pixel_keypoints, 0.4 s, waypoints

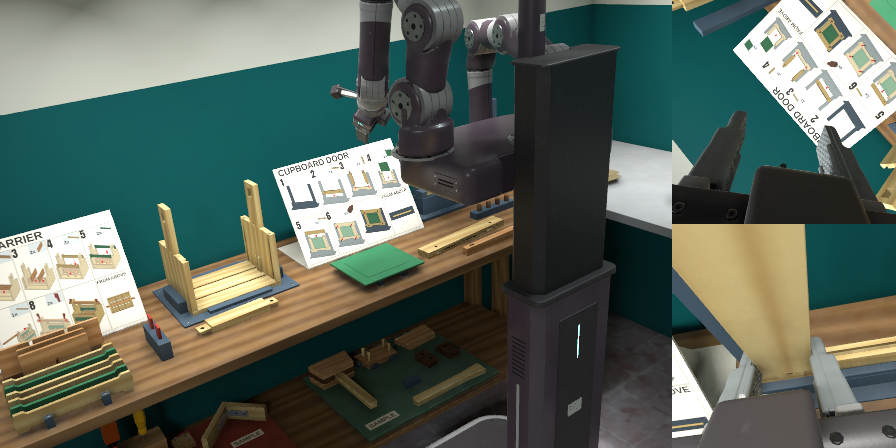R 329 -203 2104, -40 26 88, 84 -29 47, 44. L 87 -246 1667, 3 26 97, -53 83 -20, 66. Base. Camera 832, -9 -92 -38

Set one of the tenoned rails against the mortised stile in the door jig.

R622384503594408504607401501 L535322501525373501542333501 B500500500
